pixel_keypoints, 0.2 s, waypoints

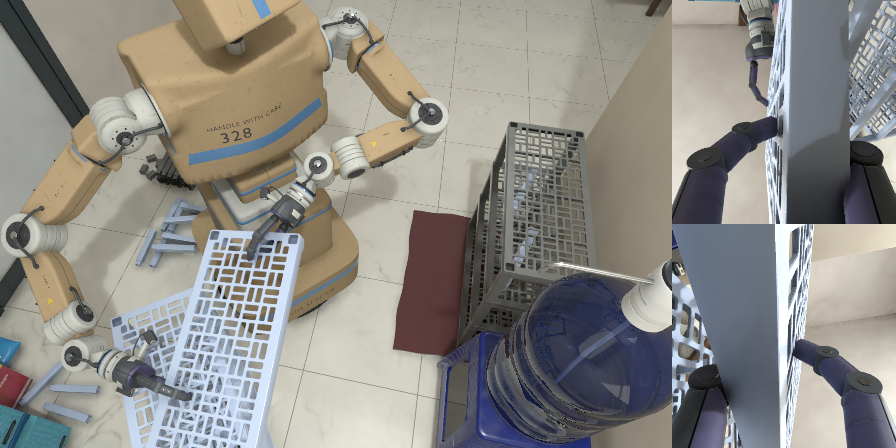R -292 331 865, 93 29 -21, -9 -38 -92, 0, tips 0 -3 143, 0 14 148. L -175 68 959, -60 79 -11, 22 30 93, 0, tips 0 5 143, 0 -10 145. Camera 1588, -1 -55 -83

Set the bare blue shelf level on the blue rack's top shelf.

R296721498350755496347755502t500514492i500481492 L452481499419548503416545503t500477486i500544464
